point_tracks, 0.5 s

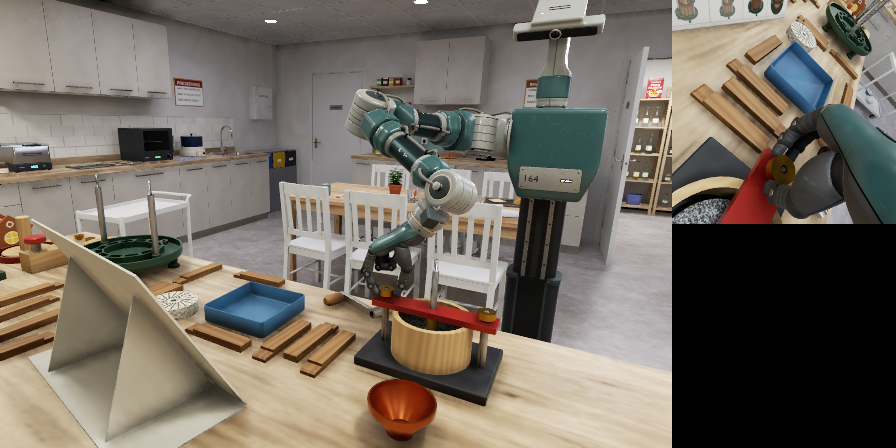R 99 126 816, -1 97 25, -93 -10 35, 25, tips 16 27 124, 24 67 125, 6 68 125, -10 40 66, -22 39 59. Base. Camera 447, 1 -97 -24
0: (388.3, 228.1, 0.786)
1: (397.3, 289.6, 0.808)
2: (374.5, 286.0, 0.824)
3: (0.016, 0.027, 0.124)
4: (0.024, 0.067, 0.125)
5: (0.006, 0.068, 0.125)
6: (-0.010, 0.040, 0.066)
7: (-0.022, 0.039, 0.059)
base: (0.000, 0.000, 0.000)

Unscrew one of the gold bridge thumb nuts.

0: (388.3, 228.7, 0.786)
1: (390.3, 286.4, 0.825)
2: (382.2, 290.2, 0.808)
3: (0.018, 0.063, 0.108)
4: (0.021, 0.048, 0.119)
5: (0.005, 0.048, 0.117)
6: (-0.010, 0.040, 0.061)
7: (-0.021, 0.040, 0.055)
